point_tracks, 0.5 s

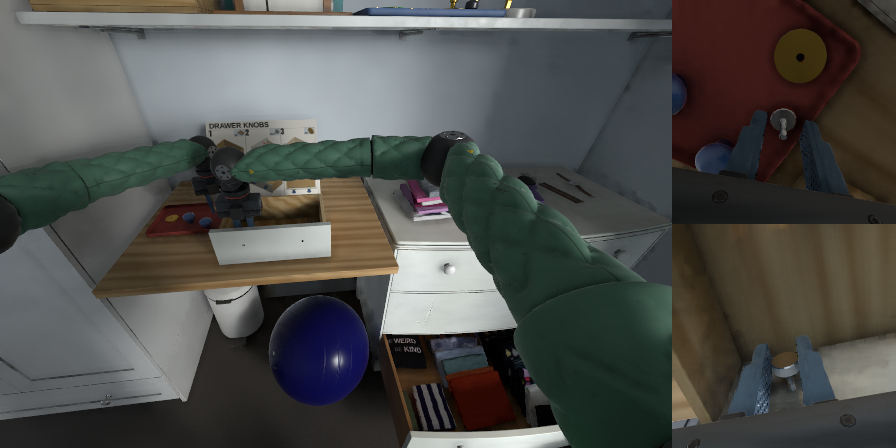R -258 28 759, -1 81 58, 99 -6 10, 22. L -411 -56 928, 0 81 58, 89 -26 37, 30. Base. Camera 533, 0 -81 -58
0: (236.8, 196.3, 0.689)
1: (237.9, 233.1, 0.756)
2: (253.0, 232.1, 0.761)
10: (208.8, 175.9, 0.858)
11: (225.7, 205.5, 0.937)
12: (210.6, 208.8, 0.919)
base: (0.000, 0.000, 0.000)

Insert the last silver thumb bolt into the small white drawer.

0: (236.7, 196.2, 0.688)
1: (241.8, 232.7, 0.757)
2: (249.0, 232.3, 0.759)
10: (209.2, 177.5, 0.861)
11: (225.9, 206.8, 0.940)
12: (210.9, 210.2, 0.922)
